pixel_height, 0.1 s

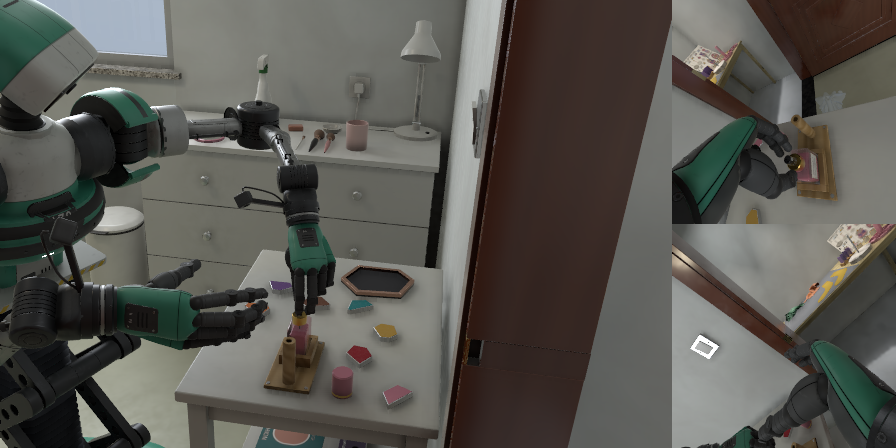R -127 407 719, 59 8 80, 80 5 -59, 96, tips 15 -12 123, 21 106 124, 4 106 125, -13 107 122, -28 104 102. L -40 591 981, -1 100 0, -29 0 96, 26, tips 15 -26 124, 24 -68 125, 6 -68 125, -10 -40 66, -22 -39 59. Camera 708, 2 41 91, 100 -4 0

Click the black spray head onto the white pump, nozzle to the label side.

L299301117500500500492t500496500i500504500m500505500r500499500l500500500
